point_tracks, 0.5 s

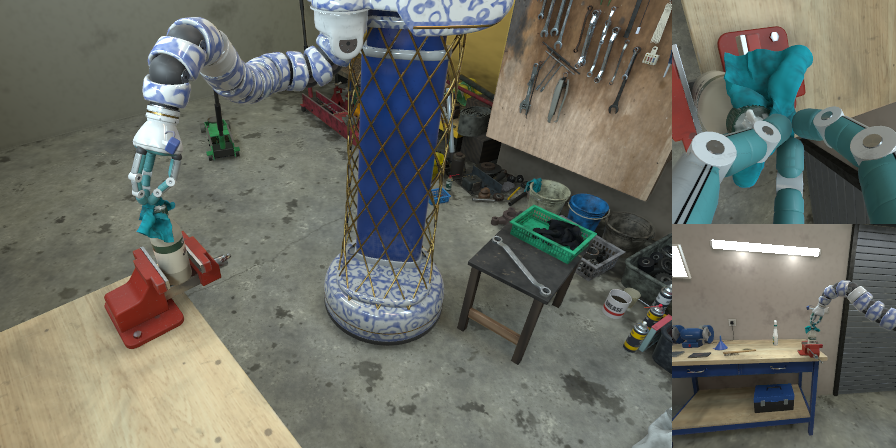R -369 -54 895, -22 96 17, -97 -20 -15, 5, tips 0 -3 148, 11 8 148, -10 10 147. Camera 779, 0 -80 -60
0: (158.6, 136.0, 0.876)
1: (155.6, 197.2, 0.897)
2: (142.7, 194.7, 0.894)
3: (0.000, -0.003, 0.148)
4: (0.011, 0.008, 0.148)
5: (-0.010, 0.010, 0.147)

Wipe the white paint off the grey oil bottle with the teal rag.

0: (159.3, 136.5, 0.875)
1: (164.2, 199.3, 0.899)
2: (135.5, 193.6, 0.891)
3: (0.000, 0.026, 0.127)
4: (-0.023, -0.013, 0.119)
5: (0.021, -0.013, 0.120)
